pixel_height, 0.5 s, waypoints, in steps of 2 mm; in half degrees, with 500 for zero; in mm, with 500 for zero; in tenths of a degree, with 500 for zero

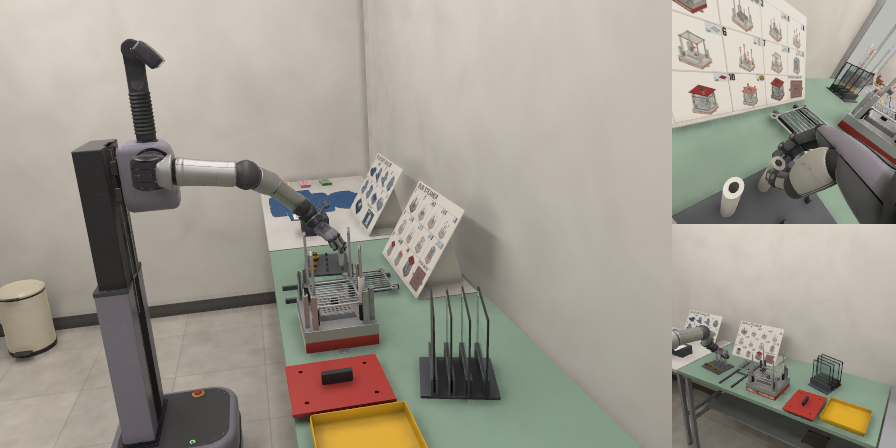R -24 653 1829, 37 90 24, 54 0 -84, 12, tips 13 28 103, 20 52 104, 5 52 104, -8 34 54. Base. Camera 1503, -2 29 96, 100 6 0

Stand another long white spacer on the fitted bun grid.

R339237446499499500488t501511496i499493498m500494498r500500496 B500501500
